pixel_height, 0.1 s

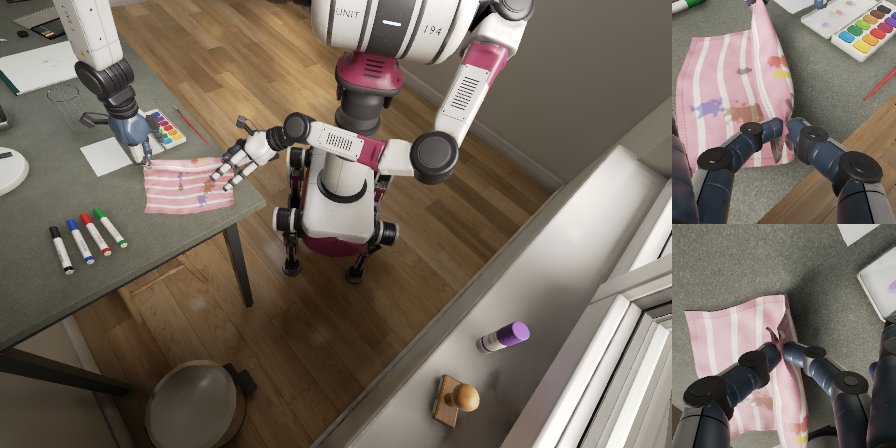R -393 639 577, 0 100 0, -20 0 98, 0, tips 0 -10 145, 23 84 143, 0 6 148, -23 77 145. L -201 643 614, -83 56 1, 2 1 100, 0, tips 0 10 146, 23 -89 140, 0 -6 147, -23 -88 141. Camera 718, 12 83 55, 99 -15 0

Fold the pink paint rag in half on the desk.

R146165076500500500501t500524486i500504497m500464475r500500500 L227164072500500500500t500474486i500500500m500535477r500498499
